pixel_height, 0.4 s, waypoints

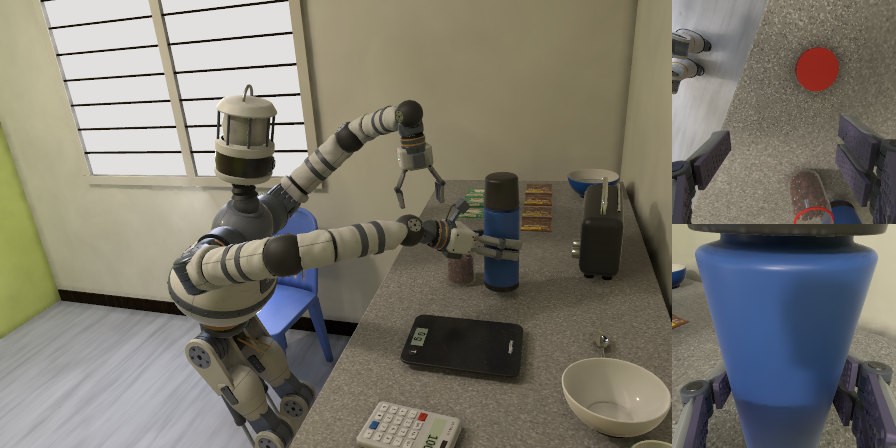R 323 532 1097, 93 31 18, 20 -3 -98, 72. L 175 503 1344, 7 100 -6, 99 -7 8, 90. Camera 655, -4 38 93, 99 10 0

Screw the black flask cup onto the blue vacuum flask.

R508245107502502501490 L431213099499416508500
